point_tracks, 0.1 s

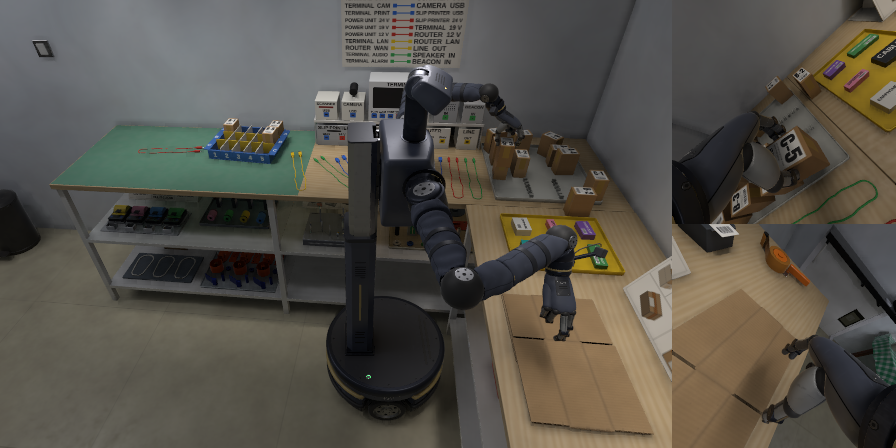R 571 249 1156, 2 69 72, -2 72 -69, 90, tips 15 -6 124, 24 99 126, 7 99 125, -10 40 66, -21 40 59. L 682 -321 1761, 3 78 62, -97 -12 19, 48, tips 15 -16 124, 23 -78 125, 6 -78 125, -10 -43 56, -22 -42 51. Base. Camera 1091, -3 -78 -62
0: (569.5, 291.3, 1.070)
1: (546.3, 300.2, 1.194)
2: (559.9, 336.8, 1.118)
3: (0.015, -0.006, 0.124)
4: (0.024, 0.099, 0.126)
5: (0.007, 0.099, 0.125)
6: (-0.010, 0.040, 0.066)
7: (-0.021, 0.040, 0.059)
10: (512.5, 114.5, 1.687)
11: (496.9, 141.9, 1.768)
12: (514.7, 143.3, 1.755)
13: (0.015, -0.016, 0.124)
14: (0.023, -0.078, 0.125)
15: (0.006, -0.078, 0.125)
16: (-0.010, -0.043, 0.056)
17: (-0.022, -0.042, 0.051)
base: (0.000, 0.000, 0.000)

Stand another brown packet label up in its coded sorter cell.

0: (569.6, 291.3, 1.070)
1: (546.4, 300.2, 1.194)
2: (559.9, 336.7, 1.118)
4: (0.024, 0.100, 0.126)
5: (0.006, 0.100, 0.125)
10: (512.6, 114.4, 1.686)
11: (499.0, 142.0, 1.766)
12: (512.9, 143.1, 1.756)
13: (0.017, -0.041, 0.119)
14: (0.023, -0.065, 0.123)
15: (0.005, -0.066, 0.122)
16: (-0.010, -0.044, 0.056)
17: (-0.021, -0.041, 0.052)
base: (0.000, 0.000, 0.018)
